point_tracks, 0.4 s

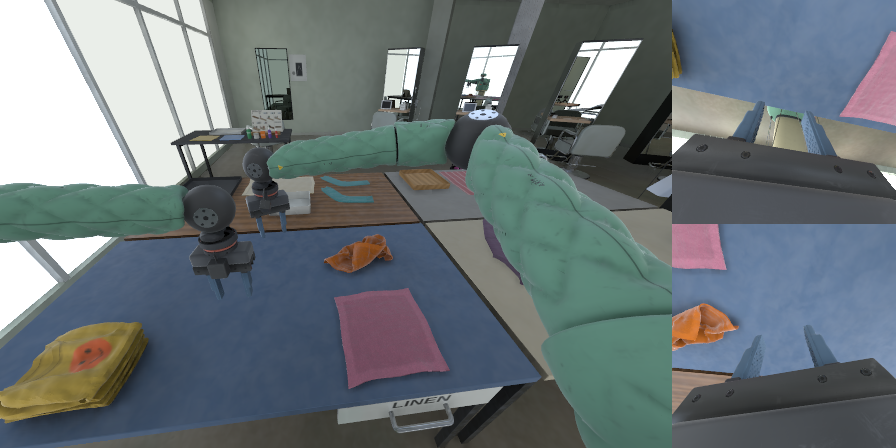R -194 21 696, 0 83 55, -89 25 -38, 55. L -233 155 514, 1 88 47, 99 -6 10, 53. Base. Head -7 33. Camera 1475, 0 -83 -55
0: (265.8, 194.8, 0.630)
1: (284.2, 226.6, 0.710)
2: (260.2, 232.8, 0.682)
10: (220.6, 247.1, 0.458)
11: (250.0, 289.1, 0.518)
12: (216.8, 292.0, 0.511)
base: (0.000, 0.000, 0.000)
head: (-0.122, 0.575)

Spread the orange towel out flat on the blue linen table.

0: (283.4, 190.7, 0.658)
1: (299.7, 221.9, 0.737)
2: (276.4, 227.3, 0.712)
10: (229.0, 240.4, 0.480)
11: (256.0, 282.6, 0.537)
12: (224.7, 281.6, 0.539)
